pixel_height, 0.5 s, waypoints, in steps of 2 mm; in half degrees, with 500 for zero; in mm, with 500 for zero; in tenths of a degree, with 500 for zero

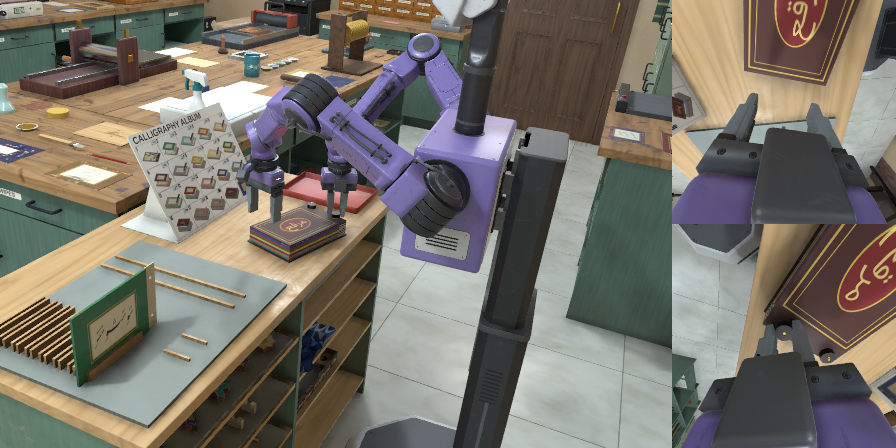R 62 745 1616, 0 100 -1, -99 0 -11, 25. L -125 691 1463, 3 100 4, 77 0 -64, 71. Base. Camera 1614, 4 44 90, 100 -8 0

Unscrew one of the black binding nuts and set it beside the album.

R335210435500366502476 L263211461500500500500 B500500500
